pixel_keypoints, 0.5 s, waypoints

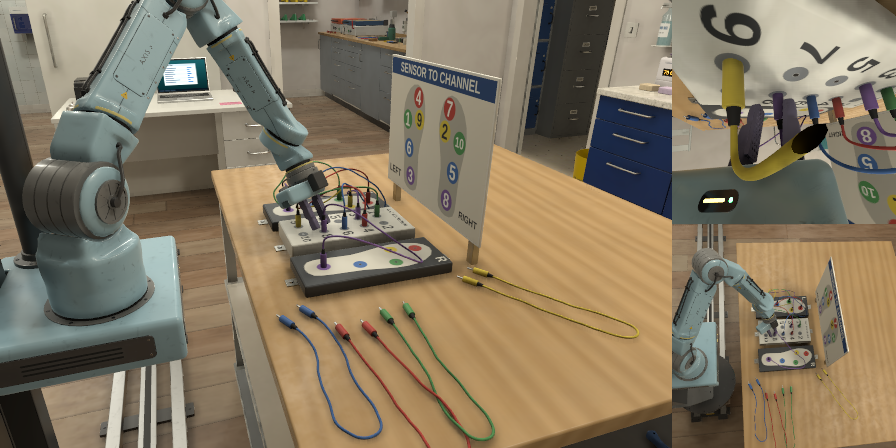R -27 -10 1052, 42 91 5, 60 -32 73, 23. Base. Camera 480, 0 -91 -41

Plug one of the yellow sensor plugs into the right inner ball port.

R460326457479412456492404457
